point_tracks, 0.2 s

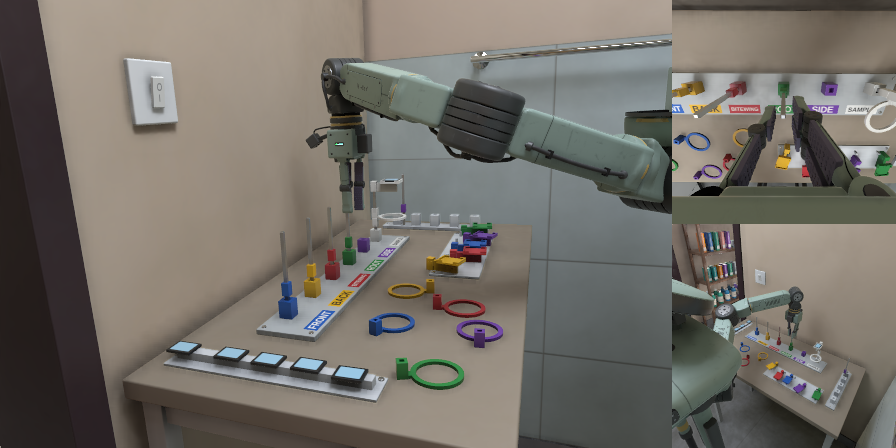R 29 -43 1006, 6 97 22, 37 -23 90, 21. Base. Camera 324, -5 -97 -22
0: (346.3, 141.7, 0.980)
1: (345.7, 203.6, 0.988)
2: (352.7, 199.8, 1.025)
base: (0.000, 0.000, 0.000)

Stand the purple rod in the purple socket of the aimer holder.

0: (346.2, 141.5, 0.979)
1: (345.4, 203.5, 0.986)
2: (352.9, 199.5, 1.026)
